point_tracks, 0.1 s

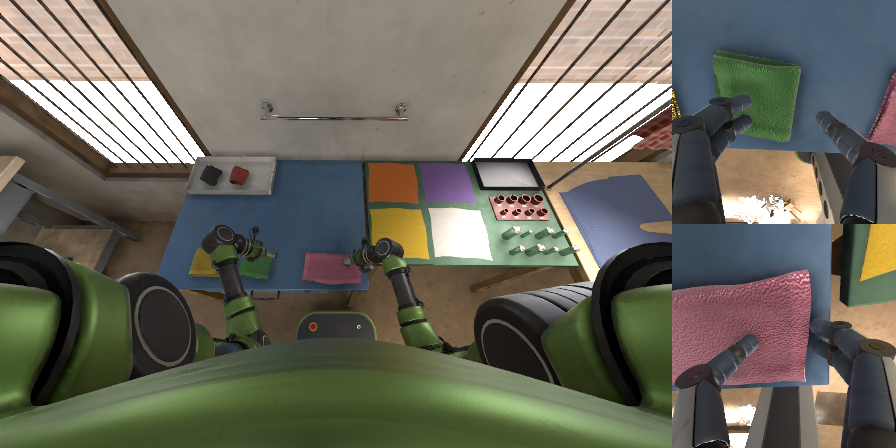R 88 181 943, -8 45 89, 99 11 4, 53, tips 0 -35 145, 12 34 147, -12 34 147. L -293 128 891, -4 32 95, 100 10 1, 65, tips 0 42 145, 12 -40 146, -12 -40 146. Base. Head 0 63. Camera 1705, 0 -45 -89
0: (361.3, 257.1, 0.836)
1: (347.4, 265.1, 0.941)
2: (364.5, 266.8, 0.944)
3: (0.000, -0.035, 0.145)
4: (0.012, 0.034, 0.147)
5: (-0.012, 0.034, 0.147)
10: (251.8, 248.7, 0.777)
11: (271.8, 256.1, 0.891)
12: (250.5, 254.1, 0.890)
13: (0.000, 0.042, 0.145)
14: (0.012, -0.040, 0.146)
15: (-0.012, -0.040, 0.146)
base: (0.000, 0.000, 0.000)
head: (0.001, 1.101)

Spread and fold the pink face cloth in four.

0: (361.1, 257.8, 0.841)
1: (347.4, 265.5, 0.947)
2: (364.2, 267.3, 0.950)
13: (0.000, 0.041, 0.145)
14: (0.012, -0.041, 0.146)
head: (0.003, 1.100)
